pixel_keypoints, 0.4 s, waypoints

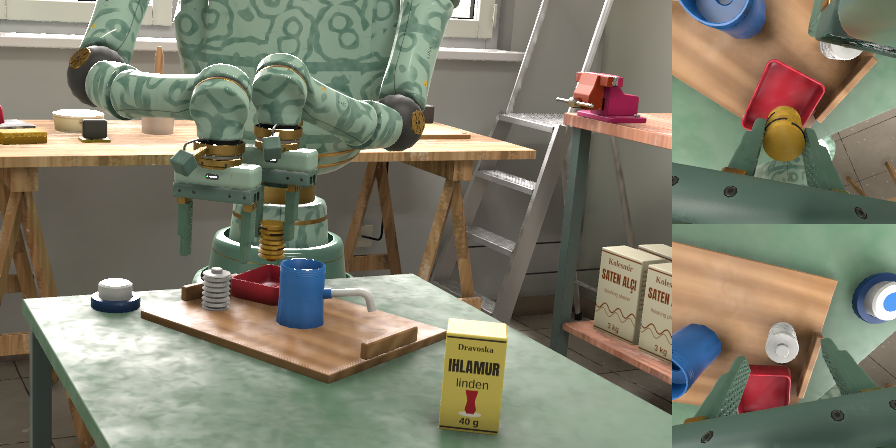R -166 36 1504, -6 97 22, -97 -11 22, 76. L -92 9 1587, -6 98 21, -96 -12 25, 38. Base. Camera 466, 6 -97 -22

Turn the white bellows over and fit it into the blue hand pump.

R383412501412545500347534500 L442387500420505500454511501 B500500500
